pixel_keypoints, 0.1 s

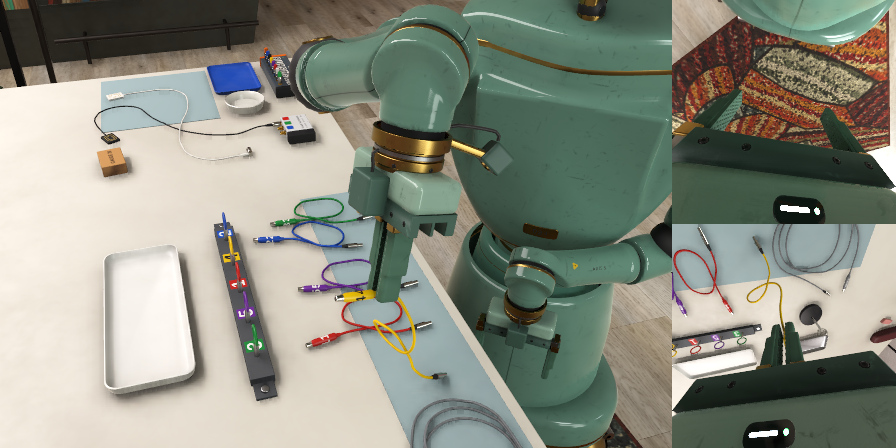R 45 58 618, -14 92 36, 44 38 -82, 6. L 317 247 1177, 0 81 59, 92 23 -32, 110. Camera 1379, 0 -81 -58

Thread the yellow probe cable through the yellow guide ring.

R597324467562513454573526460 L684630500
